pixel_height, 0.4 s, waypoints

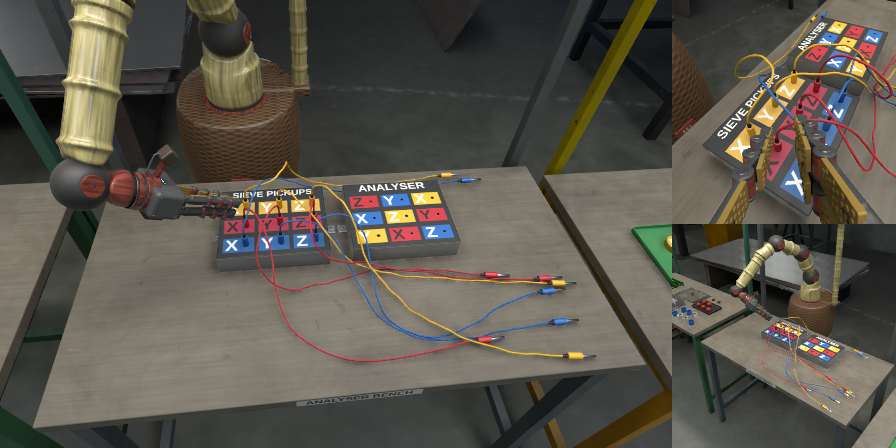R -208 646 624, 61 62 49, 63 -1 -78, 24. Base. Camera 809, 2 75 66, 100 -3 0

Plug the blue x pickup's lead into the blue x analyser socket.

R248172207472458525500 B500500500
